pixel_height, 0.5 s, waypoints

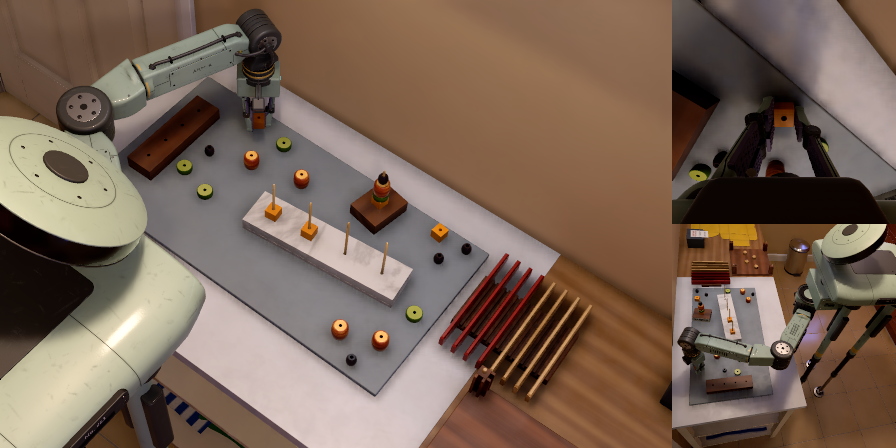R -67 1616 1366, 0 100 0, 100 0 3, 24. Base. Camera 1649, 5 82 56, 100 -6 0

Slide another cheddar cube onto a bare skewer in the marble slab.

R261114059500503500497 B500500500
